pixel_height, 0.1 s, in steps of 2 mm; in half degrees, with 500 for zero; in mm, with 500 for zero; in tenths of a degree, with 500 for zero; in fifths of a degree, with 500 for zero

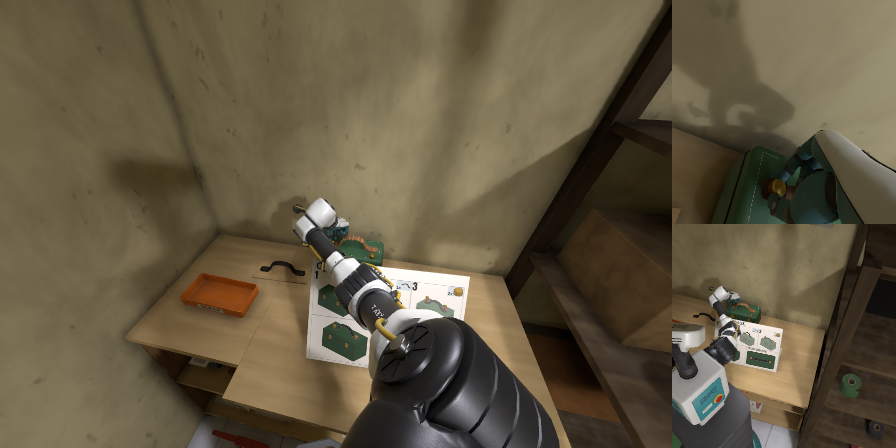R -11 622 725, 0 100 0, 45 0 89, 6, tips 16 32 124, 16 62 125, 6 44 70, -10 40 62, -21 39 56. Base. Head -54 37. Camera 1568, 0 60 80, 100 0 0

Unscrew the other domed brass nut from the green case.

R332239474500451500494t499506499i500494499m500500497r500500497l501501499 B500500500
